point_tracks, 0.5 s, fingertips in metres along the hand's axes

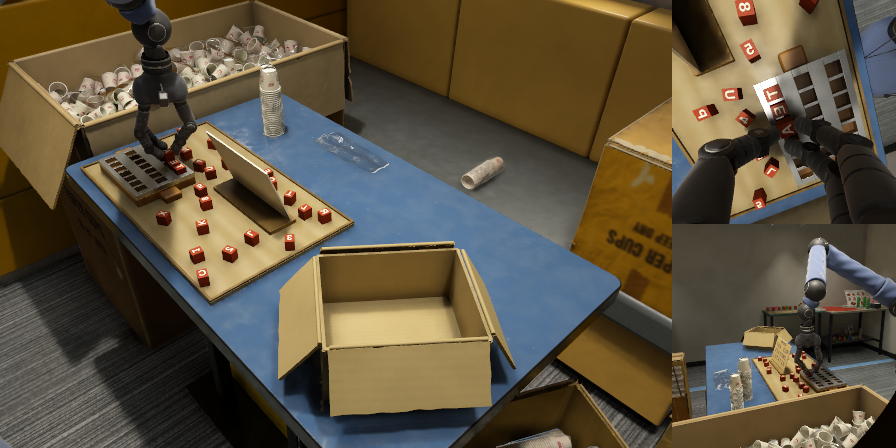R -378 -175 1290, -4 82 57, -96 13 -25, 10, tips 0 -16 176, 15 22 178, -15 11 175. Base. Camera 1492, 0 -78 -62
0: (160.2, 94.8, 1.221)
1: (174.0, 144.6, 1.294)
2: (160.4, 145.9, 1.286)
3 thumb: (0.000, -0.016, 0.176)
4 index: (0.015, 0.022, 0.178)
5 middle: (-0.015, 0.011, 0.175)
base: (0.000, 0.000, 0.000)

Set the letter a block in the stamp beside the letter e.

0: (161.4, 100.0, 1.229)
1: (172.9, 149.5, 1.300)
2: (163.8, 150.3, 1.295)
3 thumb: (0.000, -0.009, 0.174)
4 index: (0.015, 0.011, 0.175)
